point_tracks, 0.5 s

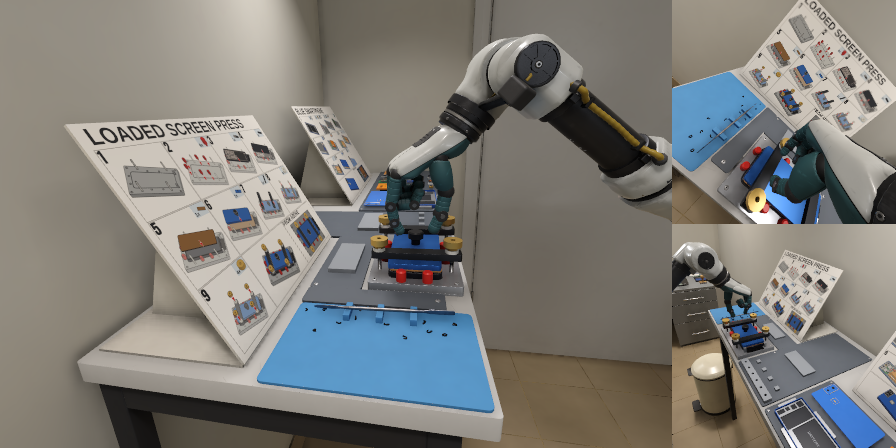R 115 2 496, 6 95 31, -100 3 8, 19, tips 15 23 124, 15 71 126, 6 43 74, -10 40 66, -21 39 59. Base. Camera 240, -6 -95 -31
0: (416.8, 138.0, 0.458)
1: (429.3, 223.8, 0.494)
2: (401.6, 224.7, 0.497)
3: (0.015, 0.023, 0.124)
4: (0.015, 0.071, 0.126)
5: (0.006, 0.043, 0.074)
6: (-0.010, 0.040, 0.066)
7: (-0.021, 0.039, 0.059)
base: (0.000, 0.000, 0.000)

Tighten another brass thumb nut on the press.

0: (452.7, 138.6, 0.450)
1: (453.4, 222.7, 0.501)
2: (443.4, 230.5, 0.472)
4: (0.015, 0.070, 0.126)
7: (-0.021, 0.039, 0.060)
